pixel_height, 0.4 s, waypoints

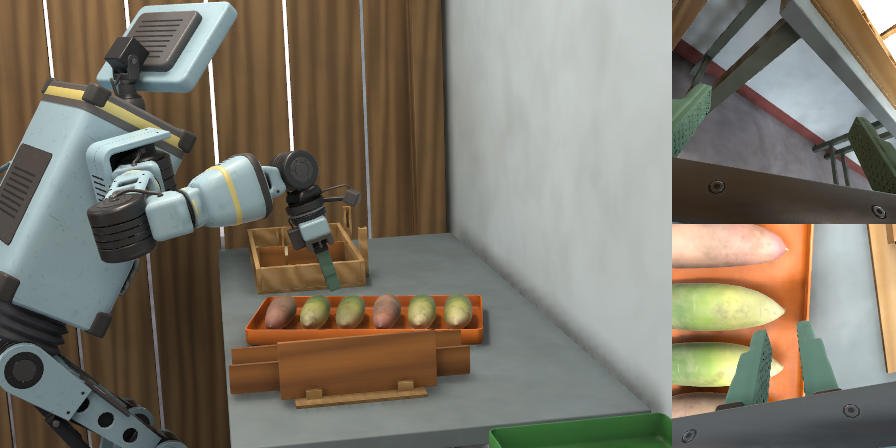R -28 476 1729, 29 96 -4, 12 -8 -99, 22. L -535 591 2451, 96 27 -10, 7 -56 -83, 110. Base. Camera 585, -1 21 98, 100 5 0

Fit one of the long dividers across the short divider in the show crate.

R322321084509498496500 B500500500
